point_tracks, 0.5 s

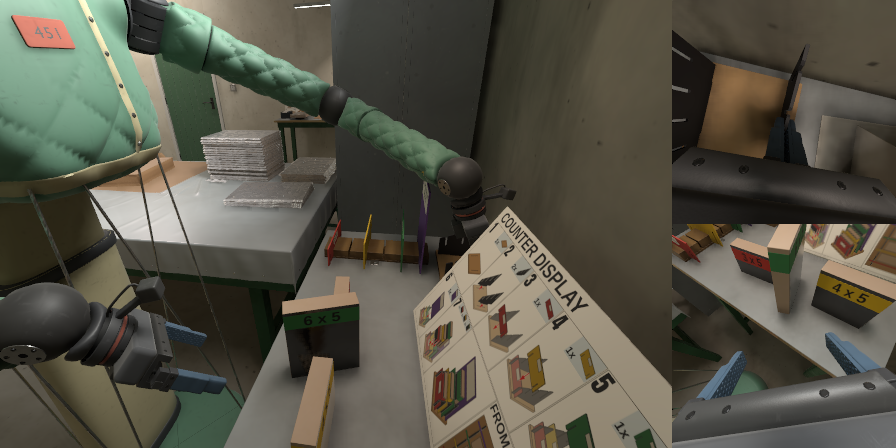R -202 210 480, 65 47 60, 56 24 -79, 110. L 347 79 722, 42 84 33, -19 44 -87, 3. Base. Camera 500, -4 -90 -44
0: (122.1, 339.8, 0.408)
1: (195.6, 336.6, 0.532)
2: (215.2, 386.2, 0.429)
10: (470.1, 212.9, 0.682)
11: (485.5, 259.7, 0.712)
12: (483.3, 254.4, 0.732)
base: (0.000, 0.000, 0.000)

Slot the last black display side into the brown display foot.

0: (121.4, 339.5, 0.408)
1: (195.1, 336.4, 0.532)
2: (214.6, 385.9, 0.429)
10: (470.0, 213.8, 0.680)
11: (485.4, 260.4, 0.711)
12: (483.4, 255.7, 0.729)
